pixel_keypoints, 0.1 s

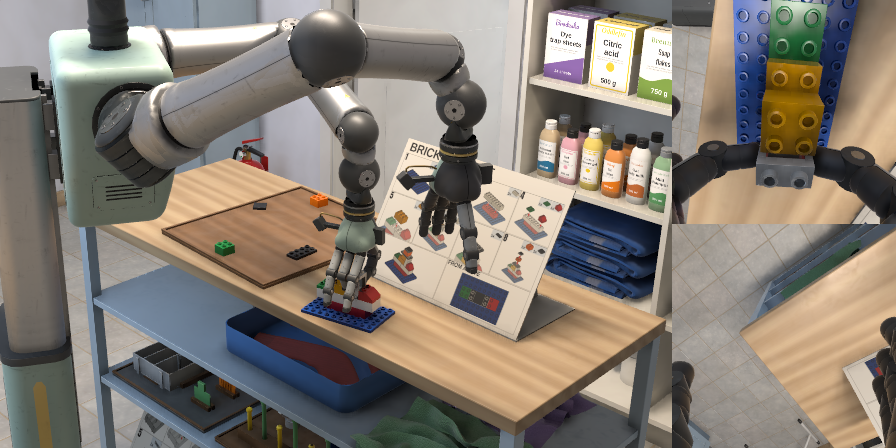R 189 32 1682, -1 92 39, -28 -38 88, 126, tips 0 -75 145, 23 74 147, 0 74 147, -23 74 147. L 44 120 2023, 0 92 39, 53 -33 78, 26, tips 0 23 128, 23 -78 145, 0 -21 130, -23 -82 144. Base. Camera 1835, 1 -92 -39

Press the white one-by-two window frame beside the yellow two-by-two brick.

R619424500633556500599502500 L522510501526590498518600504t500491496i500499500m500516493r500500500 B500500500
